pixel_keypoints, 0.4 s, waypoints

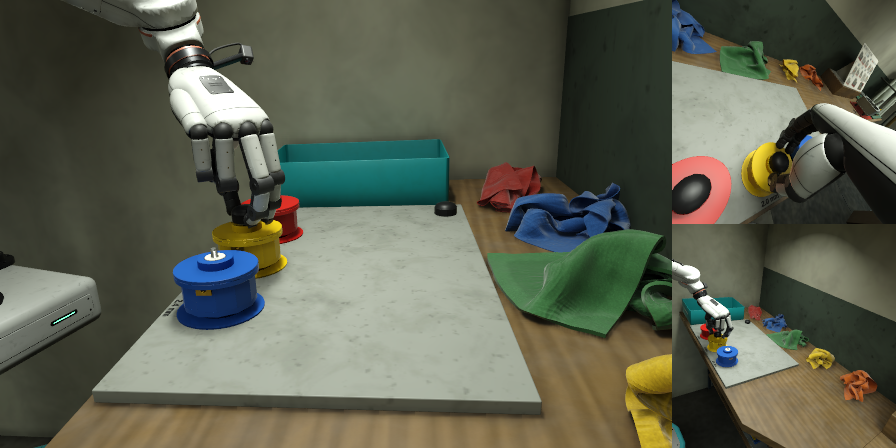R -126 -25 731, 4 95 30, 63 21 -75, 48, tips 22 32 177, 34 100 179, 9 101 178, -14 57 94, -30 56 84. Base. Camera 1095, -5 -95 -30

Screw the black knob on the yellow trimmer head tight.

R399341500397470479421472525t500507500i500489499m500490499r500500500l500500500 B500500500
